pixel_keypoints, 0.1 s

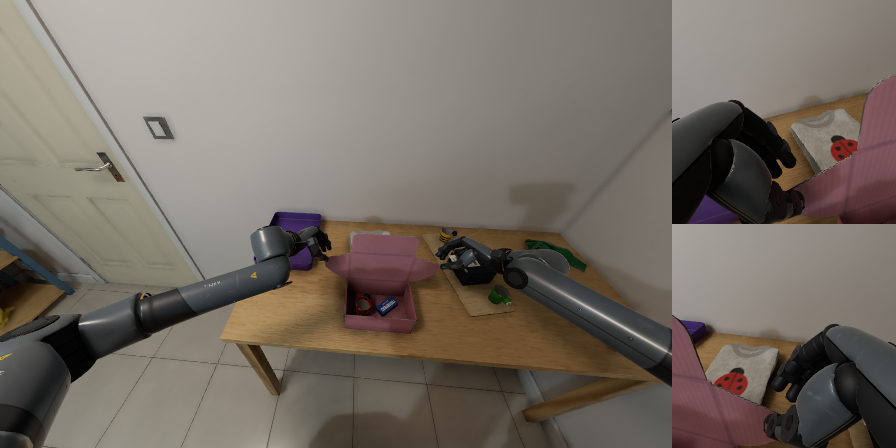R 319 107 664, -62 50 61, 13 -70 70, 22, tips 17 28 124, 25 66 125, 6 66 124, -13 40 67. L -32 86 683, 50 62 60, -4 71 -70, 22, tips 16 -27 124, 25 -66 125, 6 -66 124, -14 -67 121. Base. Camera 1486, 0 -76 -65

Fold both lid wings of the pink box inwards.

R645526504605560509604547499t500505500i499495500m500497501r500500500 L466507505489548509489535499t500496500i500504500m500503500r500504500 B500500500
